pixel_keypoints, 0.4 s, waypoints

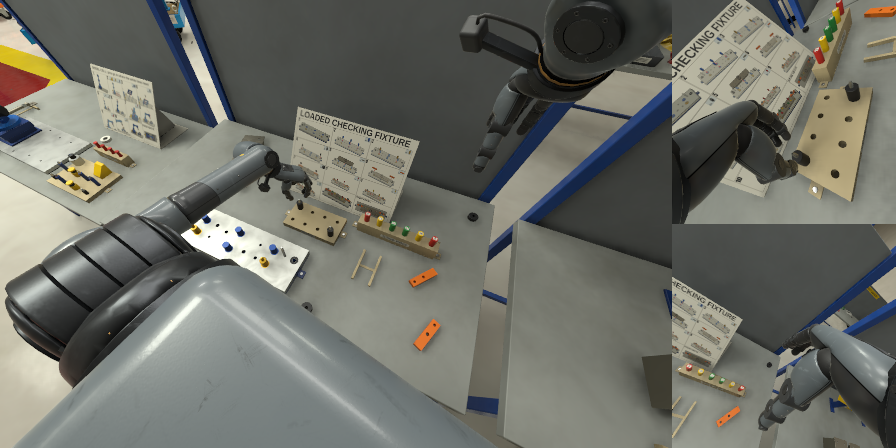R 242 -129 375, 0 55 83, 55 -69 46, 96, tips 17 -13 122, 29 106 124, 6 107 125, -18 107 121. L -130 -100 827, -1 56 83, -91 35 -24, 32, tips 16 -22 124, 26 -71 125, 6 -71 124, -13 -40 67. Base. Camera 729, 0 -55 -83

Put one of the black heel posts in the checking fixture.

R710244498 L456419507455460508466455505t501497500i500502500m500501500r500500499 B500500500
